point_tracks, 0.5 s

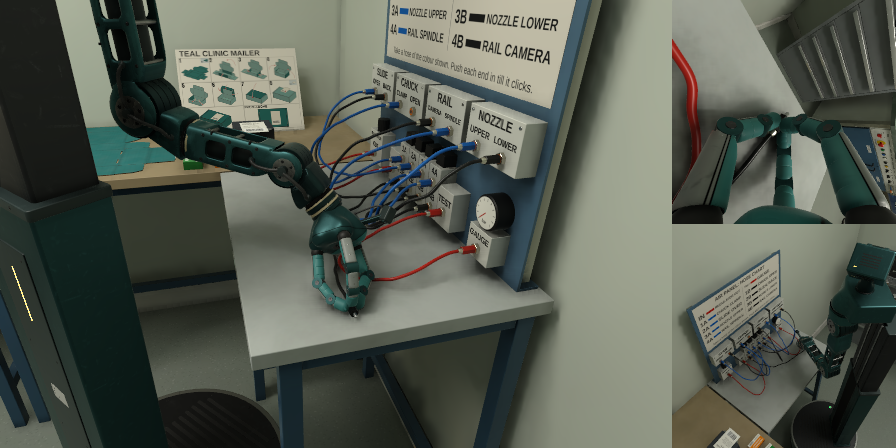R 24 120 698, 20 91 -37, -74 -11 -66, 2, tips 0 -13 151, 2 1 146, -10 6 151. Base. Camera 444, 2 -89 -46
0: (334.9, 229.7, 0.742)
1: (355.3, 299.9, 0.705)
2: (345.3, 300.1, 0.691)
3: (0.000, -0.013, 0.151)
4: (0.002, 0.001, 0.146)
5: (-0.010, 0.006, 0.151)
base: (0.000, 0.000, 0.000)

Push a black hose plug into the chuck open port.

0: (334.7, 232.5, 0.744)
1: (360.7, 302.7, 0.718)
2: (337.9, 303.1, 0.685)
3: (0.000, 0.015, 0.131)
4: (-0.023, -0.013, 0.121)
5: (0.024, -0.015, 0.118)
